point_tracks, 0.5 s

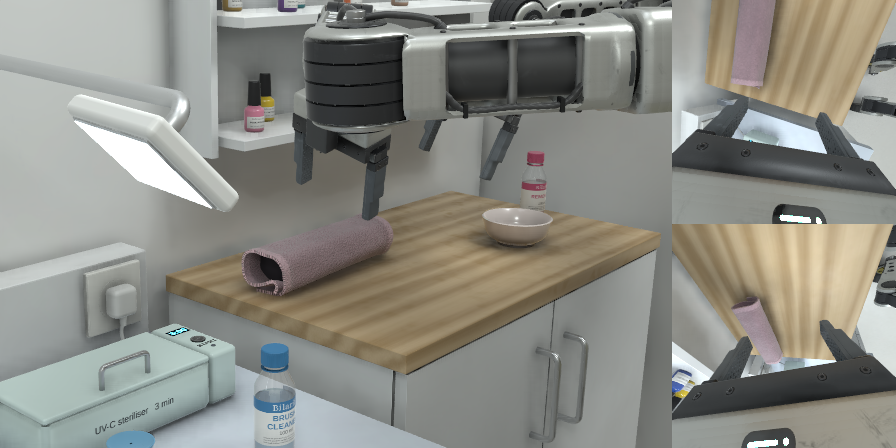R 171 -95 1434, -37 91 20, 76 42 -50, 95. L 1 -41 1222, -6 80 59, 76 42 -50, 95. Base. Camera 1274, 2 -96 -27
0: (490.2, 76.3, 1.410)
1: (423.4, 140.1, 1.463)
2: (489.9, 171.7, 1.405)
10: (341.9, 102.2, 1.151)
11: (372.6, 209.0, 1.194)
12: (300.5, 170.3, 1.251)
base: (0.000, 0.000, 0.000)

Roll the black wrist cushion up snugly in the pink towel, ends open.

done
